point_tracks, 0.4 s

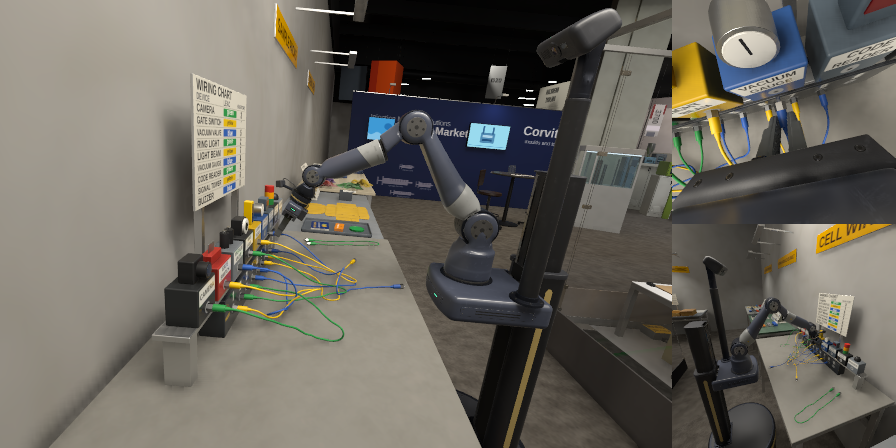R -190 26 1118, -55 80 23, 2 -26 96, 12. Base. Camera 474, 9 -96 -26
0: (296.7, 201.4, 1.090)
1: (277.0, 232.3, 1.102)
2: (278.8, 229.5, 1.134)
base: (0.000, 0.000, 0.000)

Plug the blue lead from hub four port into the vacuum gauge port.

0: (292.8, 200.7, 1.091)
1: (273.3, 230.9, 1.109)
2: (274.5, 229.2, 1.128)
